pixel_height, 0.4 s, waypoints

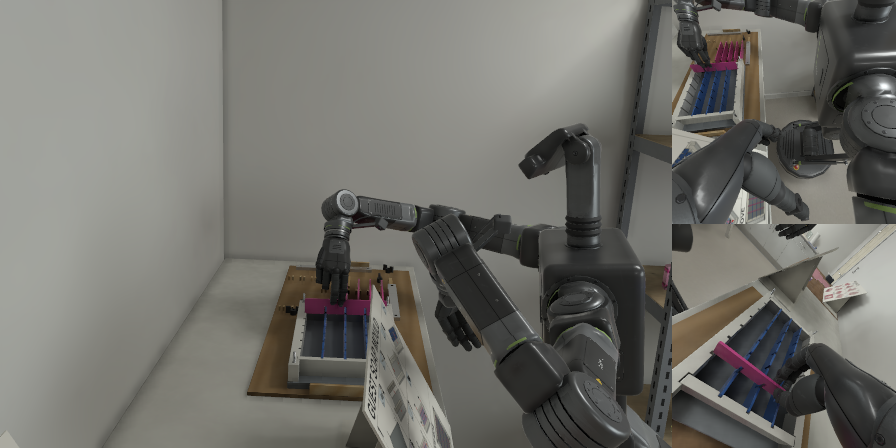R 22 566 1473, -7 100 -3, -1 -3 -100, 0, tips 16 38 124, 24 53 125, 6 53 124, -10 43 56, -22 42 51. L 272 458 1024, 55 81 -18, 13 -30 -95, 96, tips 15 12 123, 21 -106 124, 4 -106 125, -13 -107 122, -28 -104 102. Base. Camera 659, 1 25 97, 100 -4 0

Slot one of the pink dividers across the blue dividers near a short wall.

R336300090t501510496i498495499m500495497r500499501l501500501 L492341202 B500500500
